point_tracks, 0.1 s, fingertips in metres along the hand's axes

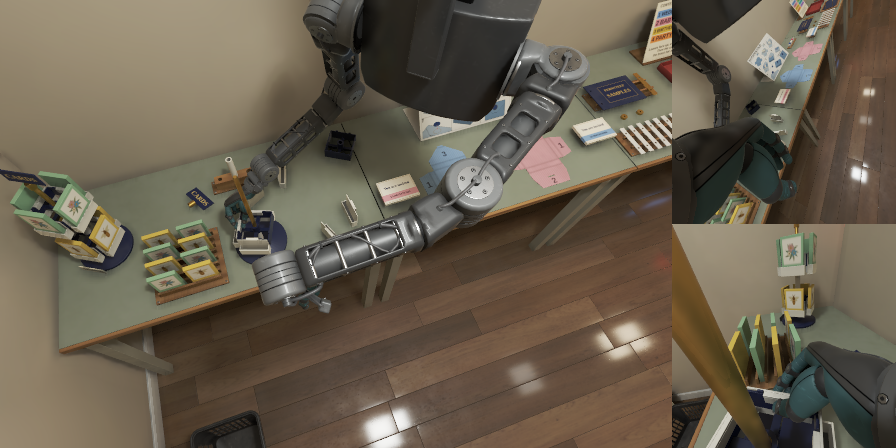R -331 1 1362, 2 91 42, -99 -3 10, 5, tips 15 33 125, 24 53 126, 7 55 125, -10 43 56. L -56 153 846, -8 68 73, -35 66 -66, 23, tips 15 -28 125, 24 -66 126, 6 -66 125, -10 -40 66. Base. Camera 1311, -1 -47 -88
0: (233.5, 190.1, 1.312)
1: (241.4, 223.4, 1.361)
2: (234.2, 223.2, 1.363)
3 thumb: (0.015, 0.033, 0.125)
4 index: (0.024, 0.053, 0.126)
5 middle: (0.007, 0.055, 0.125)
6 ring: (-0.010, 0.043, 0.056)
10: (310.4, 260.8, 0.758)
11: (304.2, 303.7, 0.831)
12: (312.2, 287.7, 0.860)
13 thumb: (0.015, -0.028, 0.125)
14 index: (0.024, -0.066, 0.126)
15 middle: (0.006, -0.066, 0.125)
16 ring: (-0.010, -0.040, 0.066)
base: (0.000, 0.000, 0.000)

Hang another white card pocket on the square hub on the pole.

0: (233.7, 190.2, 1.312)
1: (241.5, 223.5, 1.361)
2: (234.4, 223.3, 1.364)
3 thumb: (0.015, 0.032, 0.125)
4 index: (0.025, 0.054, 0.126)
5 middle: (0.007, 0.056, 0.124)
6 ring: (-0.010, 0.044, 0.056)
10: (310.5, 260.7, 0.758)
11: (304.3, 303.6, 0.831)
12: (312.3, 287.7, 0.860)
